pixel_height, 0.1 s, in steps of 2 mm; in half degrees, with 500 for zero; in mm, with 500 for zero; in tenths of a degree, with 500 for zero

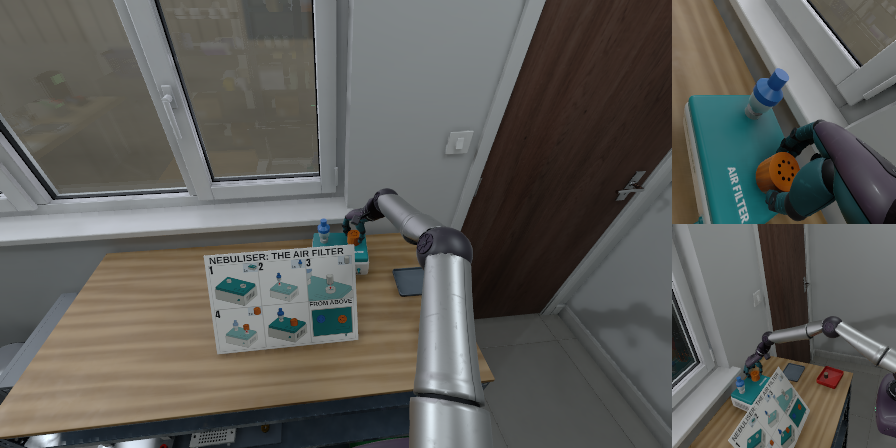R 66 711 782, 0 100 -1, -66 1 75, 42, tips 14 17 124, 24 74 126, 6 74 125, -10 40 65, -21 39 59. Base. Camera 1693, 0 64 77, 100 0 0

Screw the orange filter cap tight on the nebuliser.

R353235491500556499483t503529493i499487497m499487496r500500497l501501497 B500500500
